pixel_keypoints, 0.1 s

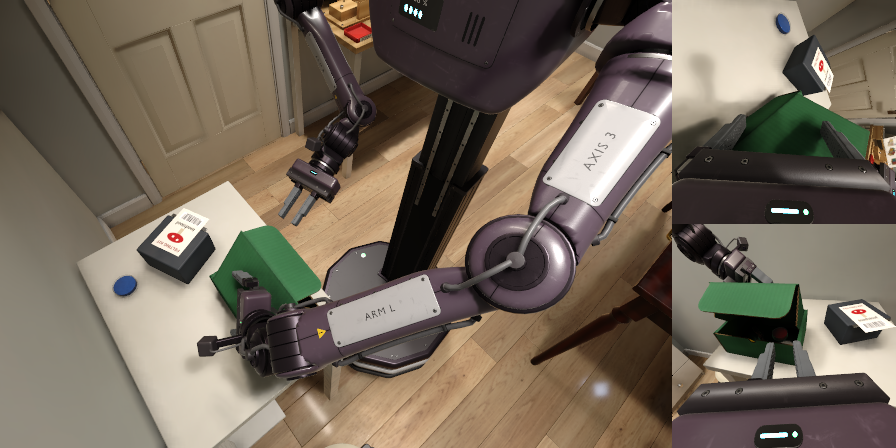R -101 -17 812, -54 83 -13, -82 -48 30, 25. L -193 157 721, -51 -13 85, 6 -99 -12, 108. Base. Camera 801, 3 -56 -83

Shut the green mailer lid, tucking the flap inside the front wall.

R483408448473495459441470470 L421652501403571500401664500 B500500500
